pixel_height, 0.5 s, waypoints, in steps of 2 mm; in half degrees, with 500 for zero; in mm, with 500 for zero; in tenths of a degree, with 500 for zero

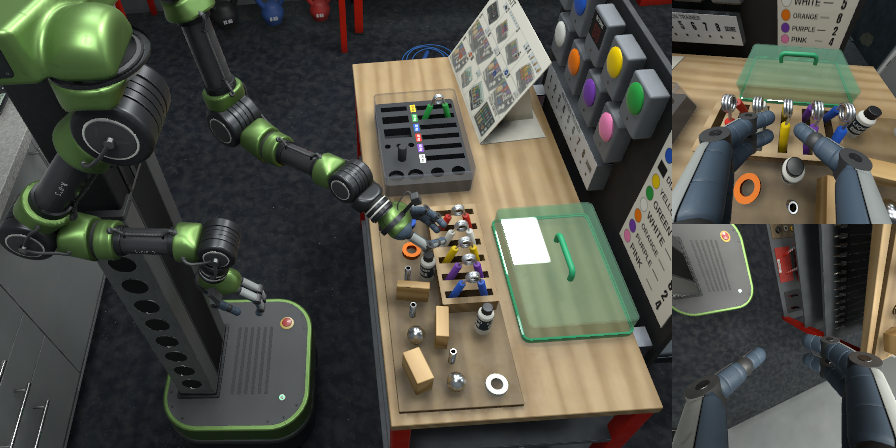R -259 1119 675, 35 94 -2, 94 -35 -5, 40, tips 0 -29 145, 12 28 146, -12 28 146. L 169 1067 823, 84 54 7, 6 4 -100, 21, tips 0 19 145, 12 -18 147, -12 -18 147. Base. Camera 2077, -4 78 63, 100 6 0

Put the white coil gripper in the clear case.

R246308479500500500501t500500500i500500500m500500500 L438233505500500500499t500500500i500500500m500500500 B499515529
